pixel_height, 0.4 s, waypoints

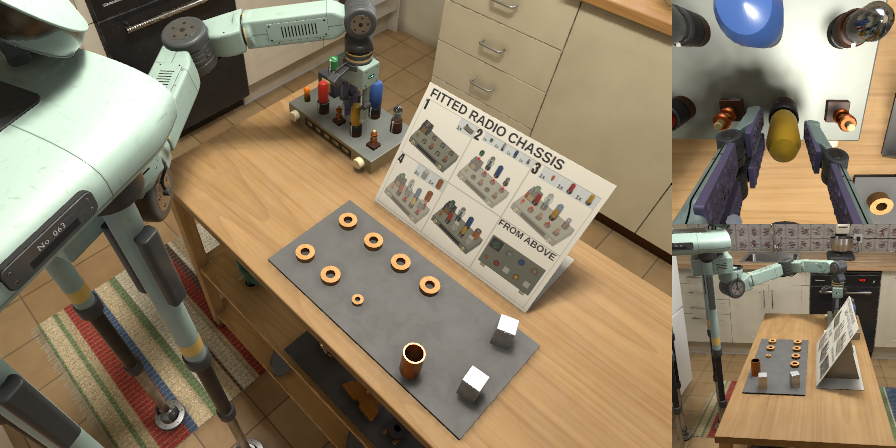R 50 788 1003, 0 100 0, 68 0 -73, 36. Base. Camera 908, 0 77 63, 100 0 0

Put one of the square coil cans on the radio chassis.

R357094168
